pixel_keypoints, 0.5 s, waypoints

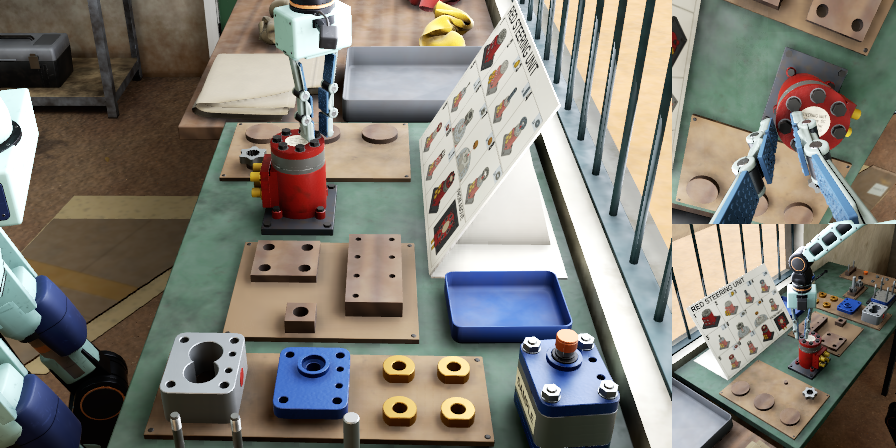R -29 -150 1287, 2 84 54, -85 30 -43, 19. Base. Camera 1527, -2 -85 -53

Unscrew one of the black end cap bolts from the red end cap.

R477238501488347498471353503 B500500500
